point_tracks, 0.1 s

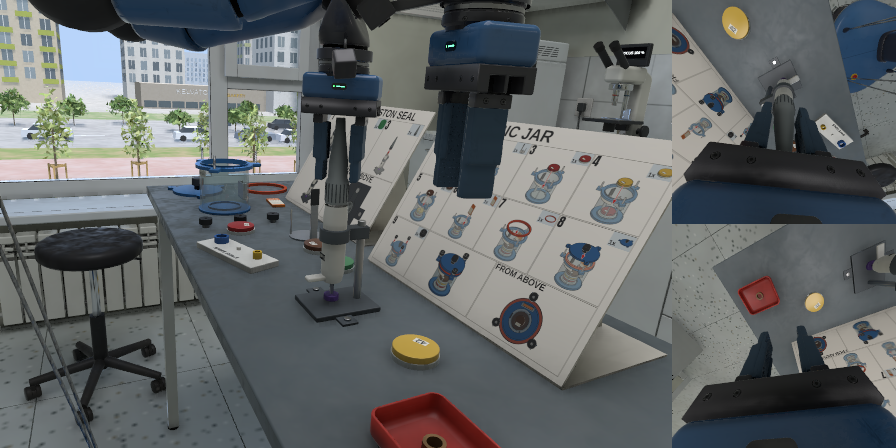R 111 -40 424, -5 96 27, -24 -28 93, 36. L 3 -70 641, -6 96 27, -98 -11 18, 35. Base. Camera 304, 5 -96 -27
0: (480.0, 31.1, 0.391)
1: (477.7, 184.0, 0.398)
2: (446.7, 171.7, 0.450)
10: (342.6, 75.4, 0.609)
11: (317.0, 168.1, 0.646)
12: (357.4, 171.8, 0.636)
base: (0.000, 0.000, 0.000)

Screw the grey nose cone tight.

0: (480.1, 31.1, 0.392)
1: (477.8, 184.0, 0.398)
2: (446.8, 171.6, 0.451)
10: (342.5, 75.8, 0.609)
11: (316.9, 168.5, 0.646)
12: (357.4, 172.1, 0.637)
